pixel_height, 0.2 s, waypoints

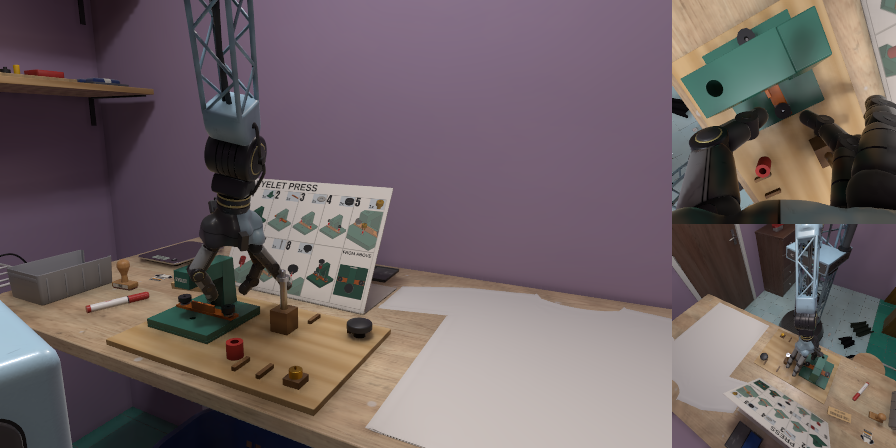R -212 311 849, -15 96 24, 84 0 54, 43, tips 0 -34 175, 30 110 169, 0 32 178, -30 112 168. Base. Camera 405, 0 21 98, 100 0 0

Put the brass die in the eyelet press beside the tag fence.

R233267139500502499505t500497500i500512491m500502500r500509492 B500500500
